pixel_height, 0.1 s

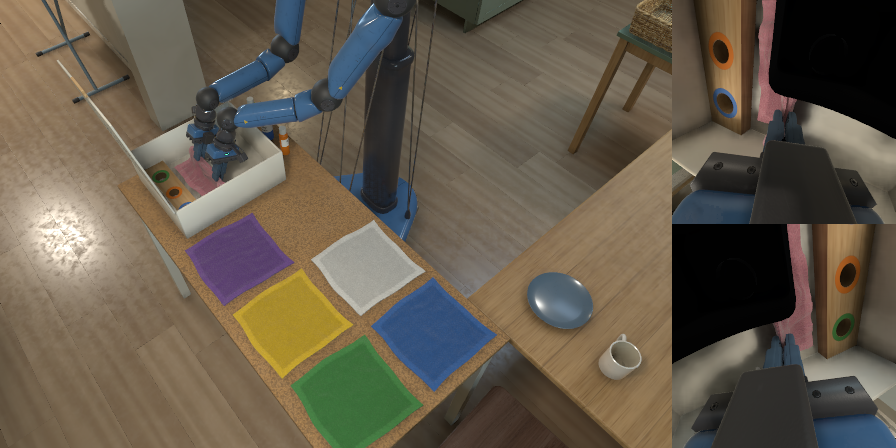R -506 1335 1286, -30 92 -25, -71 -39 -58, 7. L -428 1335 1190, -31 92 -24, 71 39 58, 7. Base. Camera 1408, -2 81 59, 100 2 0

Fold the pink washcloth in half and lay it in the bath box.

R203155064499500502498 L221175064498499501498 B500500500
